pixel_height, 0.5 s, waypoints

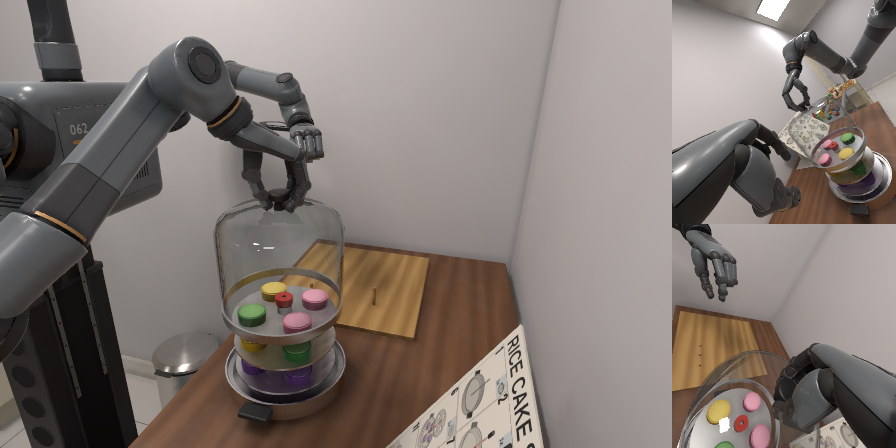R -92 189 607, 1 100 9, 89 -5 44, 15, tips 17 33 122, 25 67 124, 6 61 124, -14 60 121. L -67 210 893, 14 87 -48, -24 50 83, 22, tips 17 -20 123, 26 -73 125, 6 -44 74, -13 -40 67. Base. Camera 544, 0 35 94, 100 -1 0

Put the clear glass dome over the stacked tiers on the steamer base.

R277241282500500500485t504520493i499486496m500494497r500500500 L304170334500500500501t500500500i500500500m500499499r500500500 B500500500
